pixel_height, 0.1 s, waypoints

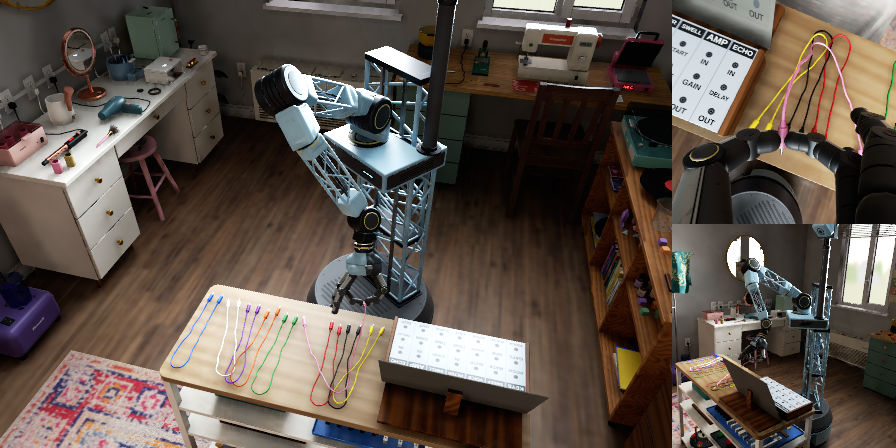R 84 1282 1157, 0 87 -49, -100 -4 -7, 3, tips 0 -16 158, 30 94 177, 0 10 160, -30 94 177. Base. Camera 1410, 0 63 77, 100 0 0

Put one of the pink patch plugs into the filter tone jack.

R383306128445497488497t500516490i500499500m500473480r500500500 B500500499
